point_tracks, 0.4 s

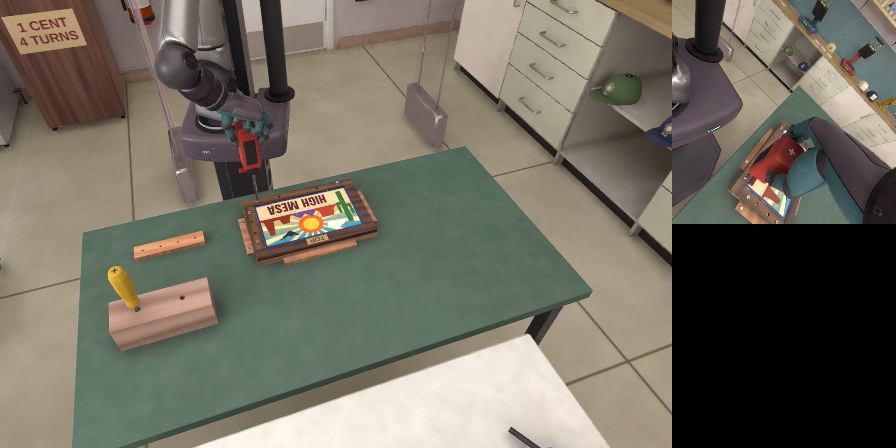R -195 -188 1024, 0 69 72, 88 -35 33, 35, tips 22 21 124, 24 72 126, 5 69 125, -10 43 56, -22 42 51. Base. Camera 1675, 0 -69 -73
0: (239.5, 90.3, 0.937)
1: (236.0, 142.2, 1.015)
2: (259.1, 135.0, 1.033)
3: (0.022, 0.021, 0.124)
4: (0.024, 0.072, 0.126)
5: (0.005, 0.069, 0.125)
6: (-0.010, 0.043, 0.056)
7: (-0.022, 0.042, 0.051)
base: (0.000, 0.000, 0.000)

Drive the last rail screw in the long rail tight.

0: (237.7, 89.7, 0.936)
1: (239.1, 142.1, 1.013)
2: (252.7, 134.3, 1.033)
3: (0.024, 0.065, 0.105)
4: (0.021, 0.049, 0.118)
5: (0.005, 0.051, 0.117)
6: (-0.011, 0.043, 0.056)
